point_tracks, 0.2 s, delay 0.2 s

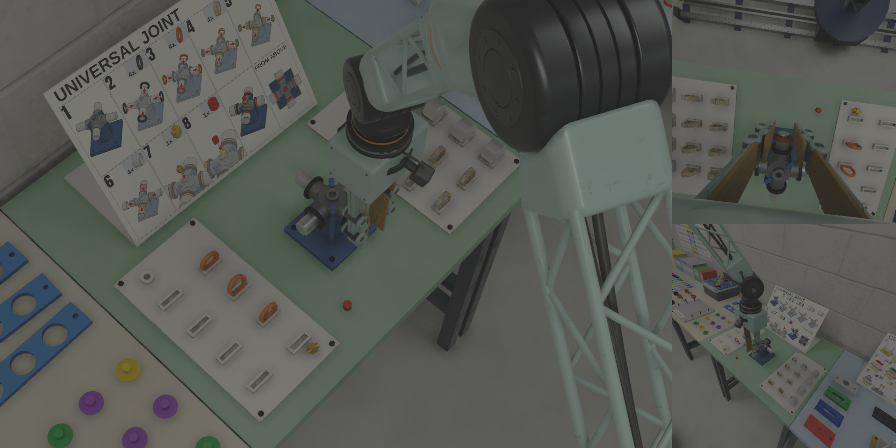R 50 2 1463, -3 52 85, -68 62 -40, 35. Base. Camera 1359, 3 -51 -86
0: (372.5, 180.7, 1.360)
1: (379.3, 213.1, 1.474)
2: (355.6, 235.2, 1.452)
base: (0.000, 0.000, 0.000)

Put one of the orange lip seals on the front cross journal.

0: (364.3, 174.7, 1.366)
1: (369.6, 208.9, 1.478)
2: (349.6, 227.3, 1.459)
